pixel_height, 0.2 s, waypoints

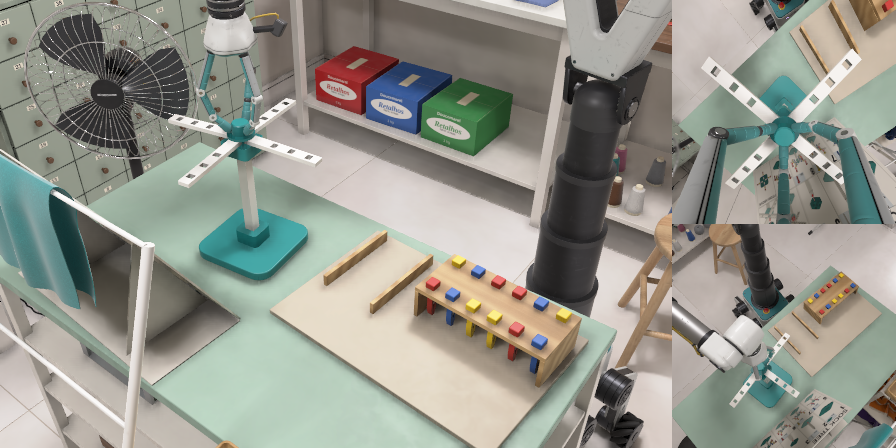R -182 633 1113, 0 100 0, -31 0 -95, 24, tips 0 -18 199, 16 10 199, -17 9 199. Base. Camera 907, -2 61 79, 100 2 0

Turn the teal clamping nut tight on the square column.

R239124275500503500486t500520493i474489490m525483489 B500500500
